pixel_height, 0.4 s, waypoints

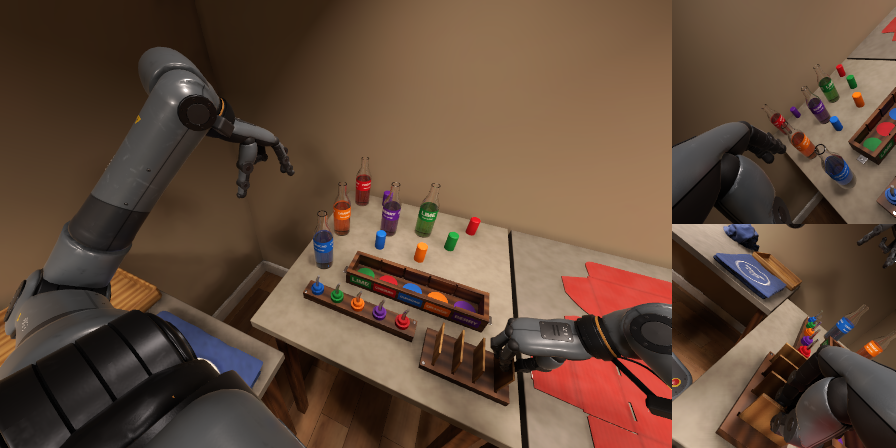R 332 523 207, -6 100 2, -91 -6 42, 0, tips 16 39 123, 24 53 125, 6 54 124, -13 41 58. L -145 275 471, 0 100 0, -61 0 -79, 96, tips 17 13 122, 29 -106 123, 6 -107 125, -13 -40 67. Base. Head 38 40. Camera 602, 0 64 77, 100 0 0

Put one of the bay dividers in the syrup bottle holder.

R512336147500500500500t504526488i499486494m500490494r500501499 L265178327t500500500r500500500 B500500500
